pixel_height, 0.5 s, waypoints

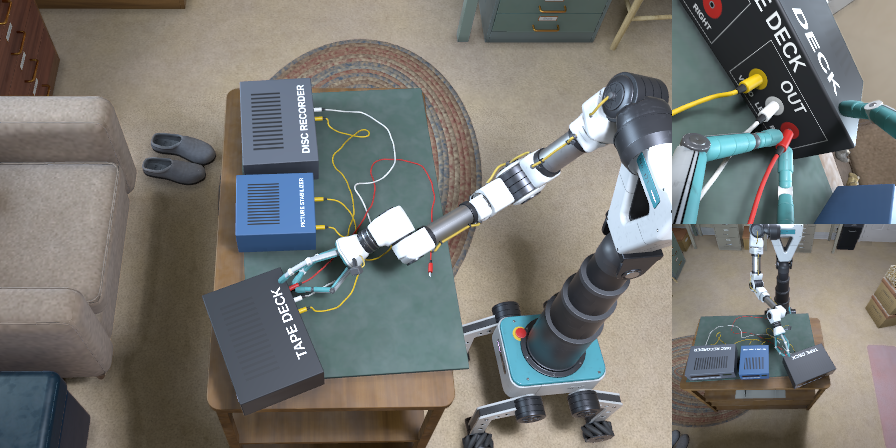R -59 1728 825, -80 50 -33, -56 -43 71, 45, tips 0 -8 198, 57 34 200, -9 7 198. Base. Camera 1785, 2 86 50, 100 -2 0

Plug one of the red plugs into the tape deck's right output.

R295286051497501503485t500515494i477489500m517482491 B500500500
